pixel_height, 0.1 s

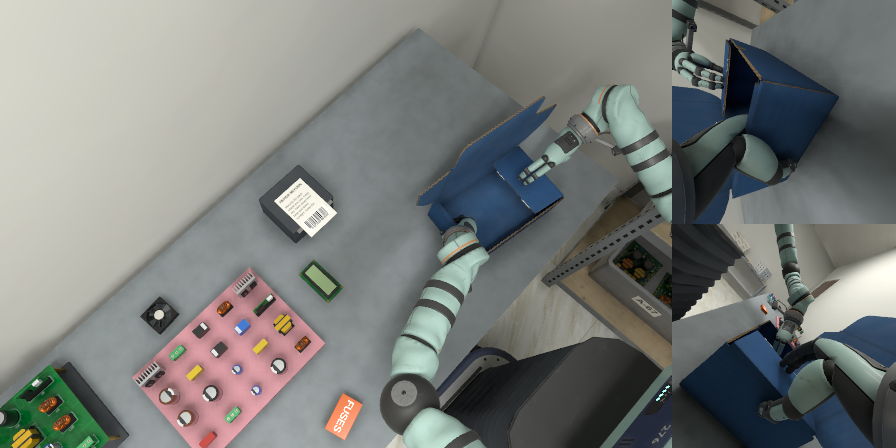R 419 1011 471, -36 92 -17, -74 -39 -55, 53, tips 13 7 104, 18 72 105, 3 72 105. L 236 1074 363, -39 87 29, -75 -12 -65, 6, tips 12 -33 102, 17 -51 104, 4 -52 104. Base. Camera 1096, 0 94 33, 100 0 0

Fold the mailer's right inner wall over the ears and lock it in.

R531175080510501485499t501500499i500500500m500500500 L444232018500499501494t501493497i500506498m500504498 B500500500
